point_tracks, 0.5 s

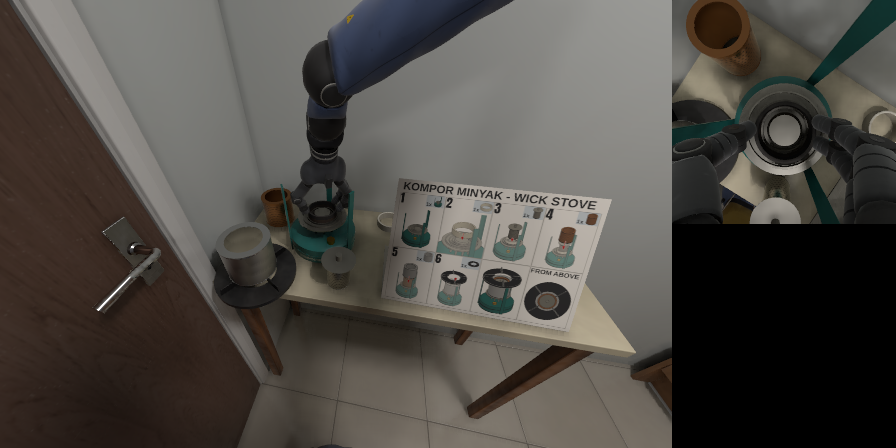R -42 -53 674, -8 57 82, 95 -21 24, 73, tips 0 -48 176, 15 46 178, -15 49 178. Base. Head 8 40. Camera 535, 0 -76 -65
0: (322.2, 173.6, 0.576)
1: (304.7, 207.7, 0.663)
2: (335.8, 201.6, 0.685)
3: (0.000, -0.048, 0.176)
4: (0.015, 0.046, 0.178)
5: (-0.015, 0.049, 0.178)
base: (0.000, 0.000, 0.000)
head: (0.134, 0.700)

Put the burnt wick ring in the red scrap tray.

0: (342.9, 154.3, 0.554)
1: (325.6, 190.8, 0.646)
2: (351.8, 187.3, 0.660)
3: (0.000, -0.026, 0.173)
4: (0.015, 0.032, 0.176)
5: (-0.015, 0.029, 0.176)
